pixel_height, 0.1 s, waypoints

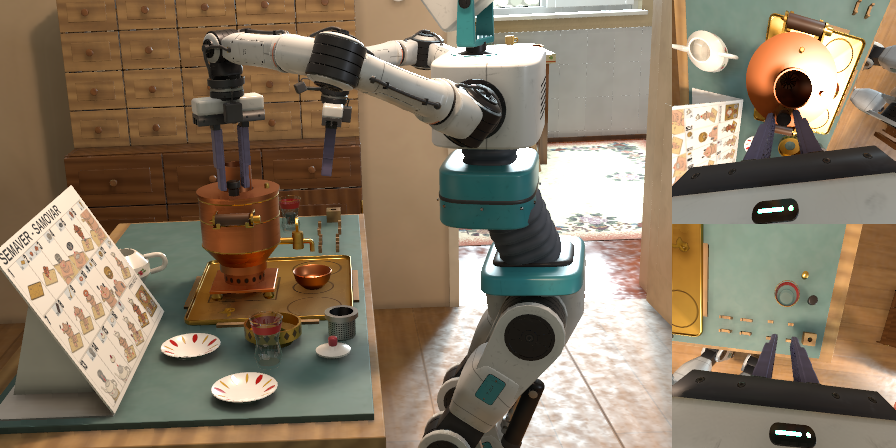R -44 510 2232, -14 99 0, 1 0 100, 24. L -215 419 1755, 0 100 0, 93 0 37, 34. Base. Camera 675, -1 28 96, 100 4 0

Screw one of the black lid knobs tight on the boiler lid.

R326168166500501500500 L233181258500500500483 B500500500
